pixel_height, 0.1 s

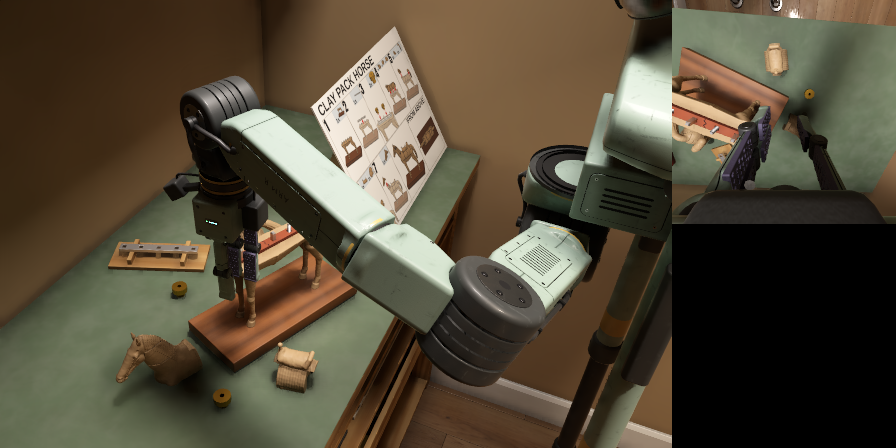R -121 602 676, 0 100 0, -35 0 -94, 34. Base. Camera 792, 1 60 80, 100 -2 0

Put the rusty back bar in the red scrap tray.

R245248209501551500500 B500500500
